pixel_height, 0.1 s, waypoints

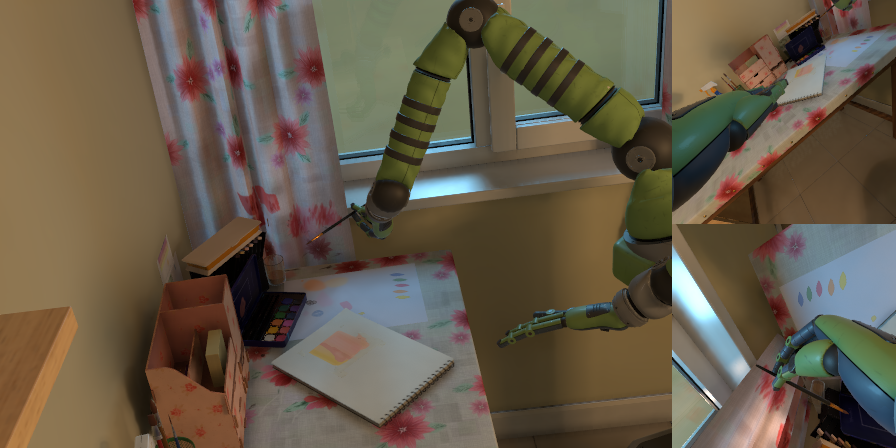R -82 945 1721, -52 15 84, 24 97 -2, 1, tips 15 33 146, 23 49 143, 6 50 144. L 284 1006 1175, -20 98 6, 94 21 -26, 31, tips 63 -122 85, 27 -162 112, 4 -174 118. Camera 1125, -7 49 87, 99 14 0

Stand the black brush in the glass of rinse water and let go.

R342201197528489485499t502514499i498492497m500492496 L575364119499499500501t500500500i500500500m500500500
